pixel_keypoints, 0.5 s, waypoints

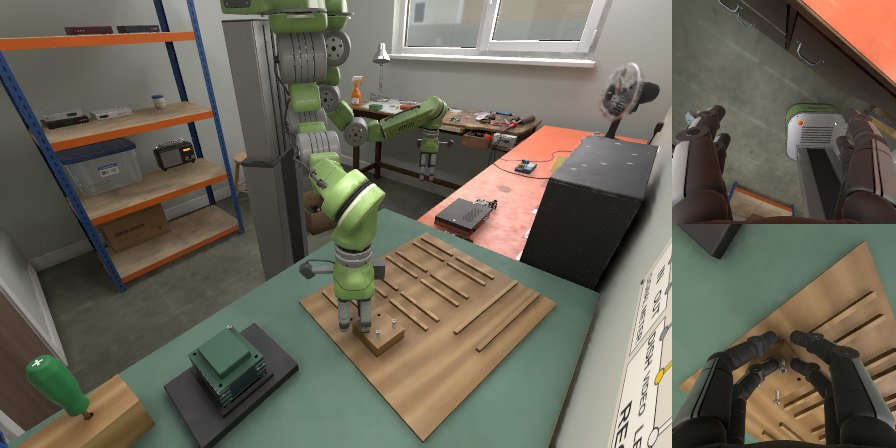R 33 179 595, 3 84 54, -2 -54 84, 14, tips 19 -15 146, 18 15 147, -18 15 147, -18 -15 147. L 380 -223 1325, 3 84 54, -21 53 -82, 126, tips 18 74 147, 18 -74 147, -18 -74 147, -18 74 147. Base. Camera 1378, -3 -84 -54

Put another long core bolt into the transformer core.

R516568500517648506516632494t500504500i500495500m500495500r500505500 L592378500 B500500500
